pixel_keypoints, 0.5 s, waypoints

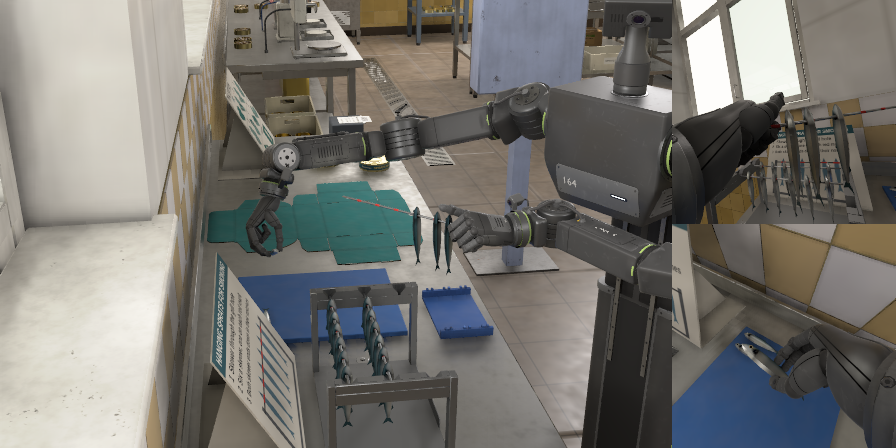R -136 55 1811, 40 91 -5, -91 40 -9, 13, tips 13 25 104, 20 51 105, 5 50 105, -8 35 47, -18 35 43. L 185 32 1474, -82 46 33, 53 40 75, 0, tips 46 -84 66, 19 -39 47, 4 -37 45, -11 -35 39, -24 -36 41. Base. Camera 890, -2 -92 -39

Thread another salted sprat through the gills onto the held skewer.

R428454485468498457460507454t501511497i499494498m500495498r500499501l500500500 L665478500607529500602522500t500500500i500498500m500499499r500498500l500500500 B500500500
